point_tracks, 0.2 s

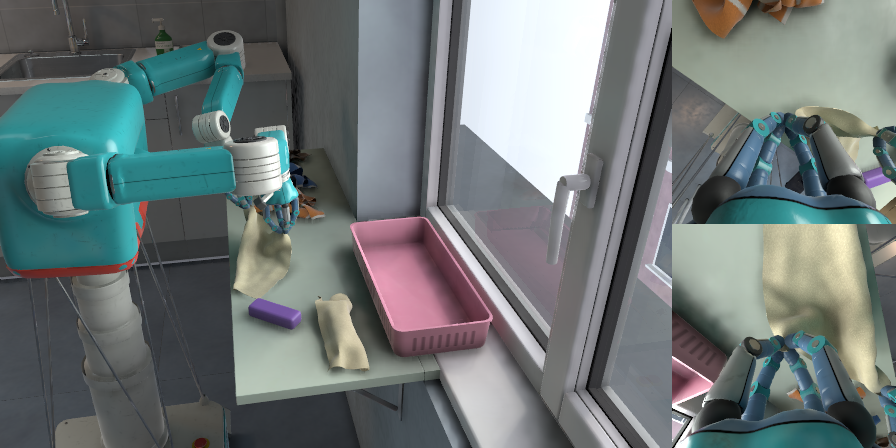R -121 8 1439, 8 87 48, -38 -42 83, 1, tips 0 -8 123, 10 0 123, 0 6 121, -5 0 123. L -228 -54 1547, 30 82 49, 94 -35 0, 0, tips 0 5 123, 5 0 125, 0 -6 125, -9 0 125. Base. Camera 768, -1 -88 -47
0: (276.5, 179.9, 1.381)
1: (284.5, 228.2, 1.430)
2: (281.8, 224.5, 1.447)
3: (0.000, -0.008, 0.123)
4: (0.010, 0.000, 0.123)
5: (0.000, 0.006, 0.121)
6: (-0.005, 0.000, 0.123)
10: (226.0, 160.4, 1.488)
11: (248.3, 200.3, 1.547)
12: (240.8, 203.1, 1.547)
13: (0.000, 0.005, 0.123)
14: (0.005, 0.000, 0.125)
15: (0.000, -0.006, 0.125)
16: (-0.009, 0.000, 0.125)
base: (0.000, 0.000, 0.000)

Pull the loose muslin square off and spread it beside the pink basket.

0: (272.9, 172.5, 1.359)
1: (283.1, 221.5, 1.409)
2: (280.9, 217.8, 1.426)
3: (0.000, 0.015, 0.107)
4: (-0.021, 0.000, 0.099)
5: (0.000, -0.019, 0.100)
6: (0.025, 0.000, 0.097)
10: (229.4, 152.1, 1.479)
11: (251.1, 192.8, 1.538)
12: (243.6, 195.5, 1.538)
13: (0.000, -0.017, 0.106)
14: (-0.029, 0.000, 0.095)
15: (0.000, 0.029, 0.096)
16: (0.026, 0.000, 0.096)
